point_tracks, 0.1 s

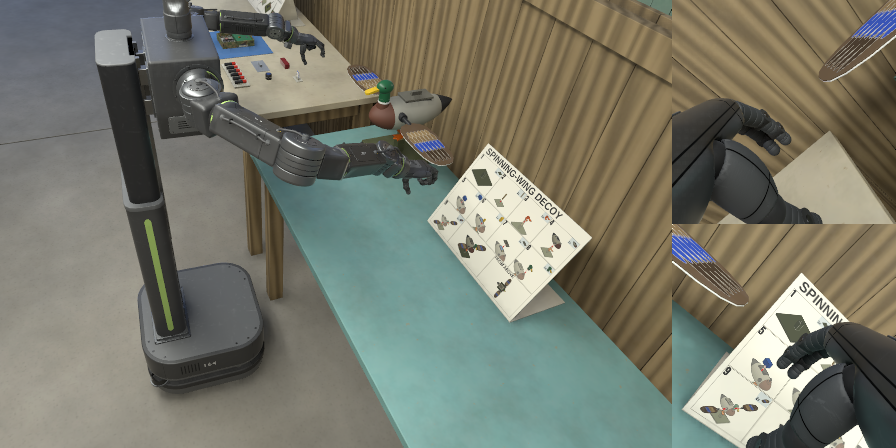R 234 -109 1469, 25 62 75, 89 -45 8, 60, tips 12 3 105, 20 76 106, 6 75 106, -9 34 55, -18 33 49. L -85 -635 2010, 24 62 75, -89 46 -9, 60, tips 12 -3 105, 20 -76 106, 5 -75 106, -8 -34 55, -18 -33 50. Base. Camera 1888, 8 -74 -67
0: (412.9, 153.2, 1.379)
1: (406.2, 190.4, 1.466)
2: (431.3, 177.6, 1.472)
3: (0.012, 0.003, 0.105)
4: (0.020, 0.076, 0.106)
5: (0.006, 0.075, 0.106)
6: (-0.009, 0.034, 0.055)
7: (-0.018, 0.033, 0.049)
10: (303.8, 29.1, 1.920)
11: (303.5, 61.5, 2.006)
12: (322.1, 52.6, 2.013)
13: (0.012, -0.003, 0.105)
14: (0.020, -0.076, 0.106)
15: (0.005, -0.075, 0.106)
16: (-0.008, -0.034, 0.055)
17: (-0.018, -0.033, 0.050)
base: (0.000, 0.000, 0.000)

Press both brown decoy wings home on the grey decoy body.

done
